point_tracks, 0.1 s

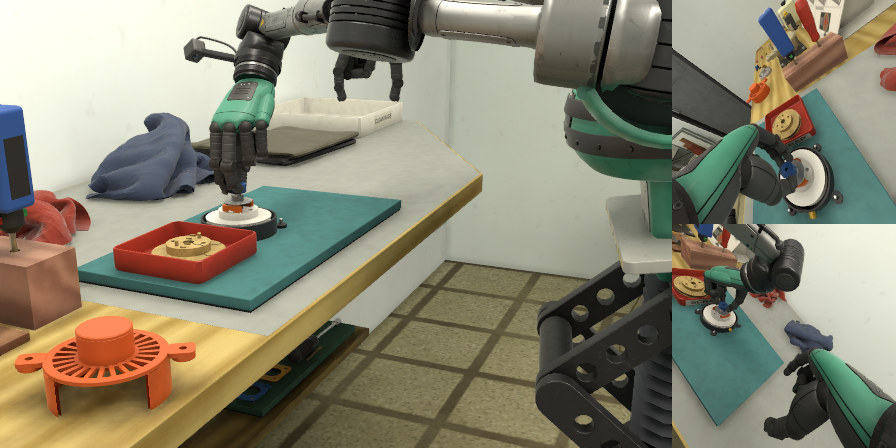R 50 -204 1246, 1 96 28, -100 -1 9, 44, tips 15 6 125, 15 87 125, 7 43 74, -10 40 66, -22 39 60. L -135 -58 1082, 4 96 28, 26 -28 92, 19, tips 16 -29 124, 24 -62 125, 6 -63 126, -10 -42 59, -21 -41 54. Base. Camera 339, -2 -96 -28
0: (366.8, 12.2, 1.213)
1: (387.5, 91.8, 1.244)
2: (346.3, 91.9, 1.249)
3: (0.015, 0.006, 0.125)
4: (0.015, 0.087, 0.125)
5: (0.007, 0.043, 0.074)
6: (-0.010, 0.040, 0.066)
7: (-0.022, 0.039, 0.060)
10: (228.5, 91.0, 1.049)
11: (240.4, 177.1, 1.100)
12: (229.6, 183.6, 1.064)
13: (0.016, -0.029, 0.124)
14: (0.024, -0.062, 0.125)
15: (0.006, -0.063, 0.126)
16: (-0.010, -0.042, 0.059)
17: (-0.021, -0.041, 0.054)
base: (0.000, 0.000, 0.000)

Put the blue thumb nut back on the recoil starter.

0: (366.6, 12.3, 1.213)
1: (387.4, 91.9, 1.243)
2: (346.0, 92.0, 1.249)
4: (0.015, 0.088, 0.125)
5: (0.007, 0.043, 0.073)
7: (-0.021, 0.039, 0.060)
10: (229.1, 91.1, 1.050)
11: (241.5, 179.0, 1.090)
12: (228.1, 182.0, 1.073)
13: (0.016, -0.038, 0.122)
14: (0.023, -0.057, 0.124)
15: (0.006, -0.059, 0.124)
16: (-0.010, -0.042, 0.058)
17: (-0.021, -0.041, 0.052)
